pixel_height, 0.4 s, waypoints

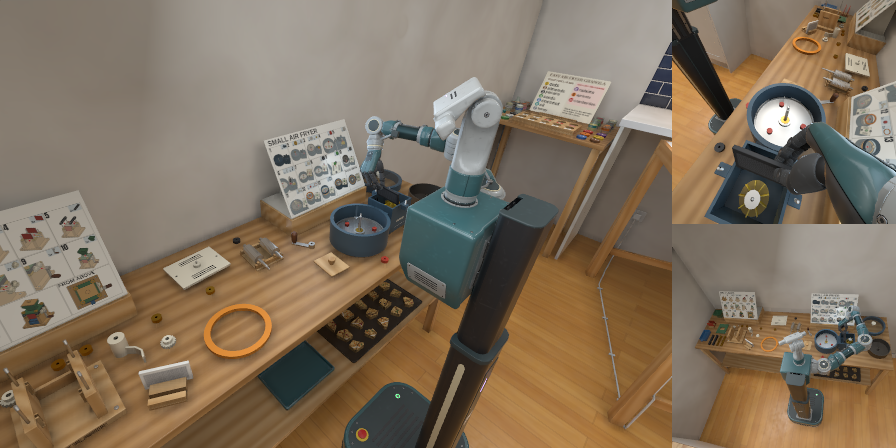R 205 633 1233, 46 88 -8, -67 29 -69, 2, tips 15 38 125, 22 56 126, 5 56 125, -10 43 56, -22 42 51. Base. Camera 815, 3 55 83, 100 -5 0

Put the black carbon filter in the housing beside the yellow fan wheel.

R379186176497500497498t504526489i498484493m500490494r500500500l500500500 B500499500
